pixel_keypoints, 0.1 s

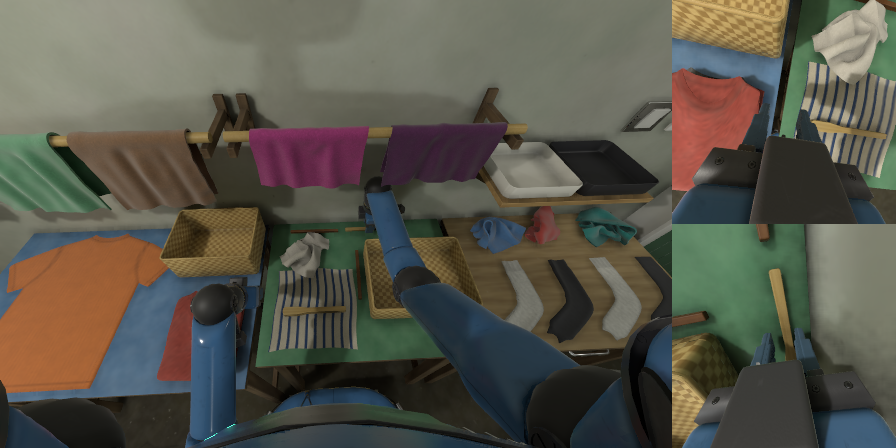R 120 5 952, -1 48 88, -5 -87 48, 31. L -232 190 702, -3 18 98, 100 -3 3, 40. Base. Head -3 52. Camera 1565, 0 -62 -78

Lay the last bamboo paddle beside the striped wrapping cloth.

R538475502534510502533492502 L398609500 B500500500
